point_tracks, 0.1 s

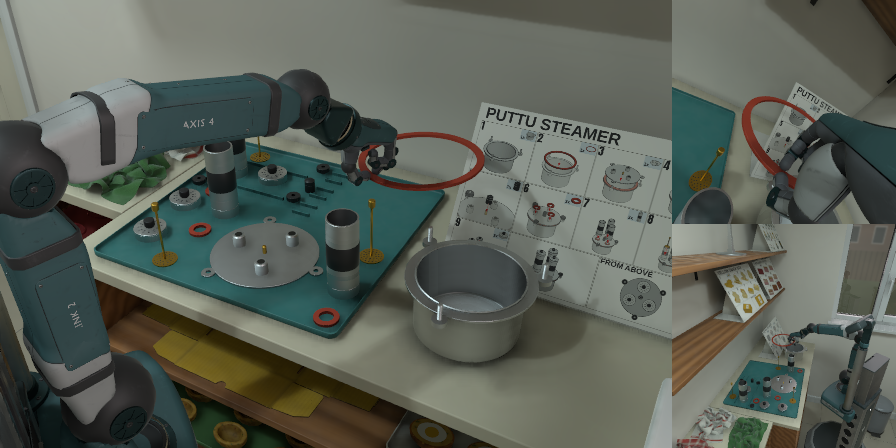R 57 -70 1094, 9 72 69, 81 -46 36, 1, tips 17 35 107, 18 56 109, 7 45 63. Base. Camera 781, -2 -83 -56
0: (367.5, 113.8, 1.010)
1: (366.8, 180.5, 1.090)
2: (377.3, 174.8, 1.097)
3: (0.017, 0.035, 0.107)
4: (0.018, 0.056, 0.109)
5: (0.007, 0.045, 0.063)
base: (0.000, 0.000, 0.000)

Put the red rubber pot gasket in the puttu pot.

0: (379.8, 134.8, 0.987)
1: (380.6, 200.4, 1.068)
2: (391.7, 194.8, 1.073)
3: (0.019, 0.048, 0.101)
4: (0.022, 0.042, 0.098)
5: (0.007, 0.045, 0.064)
